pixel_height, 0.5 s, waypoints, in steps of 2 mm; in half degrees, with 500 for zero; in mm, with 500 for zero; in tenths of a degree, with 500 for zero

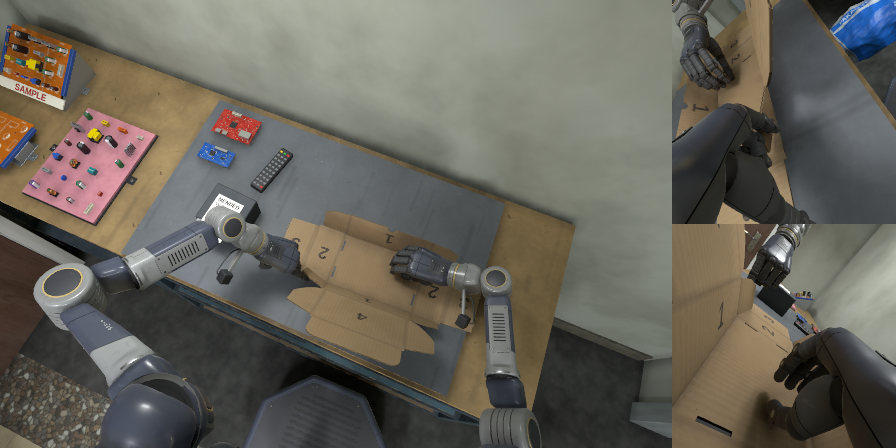R 166 1053 297, -47 86 19, -80 -51 32, 20, tips 15 30 123, 21 65 125, 4 65 125, -12 65 122, -28 67 109. L -125 1035 295, 0 100 0, -96 0 27, 72, tips 15 12 123, 16 -105 124, 7 -44 74, -10 -40 66, -21 -39 60. Base. Camera 1949, 0 93 38, 100 0 0

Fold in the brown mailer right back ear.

R399274442499500499529t496471502i500500500m500500500r500500500l500500500 L312261467498502496501t499500500i500500500m500501500r500500501l500500500 B499500500
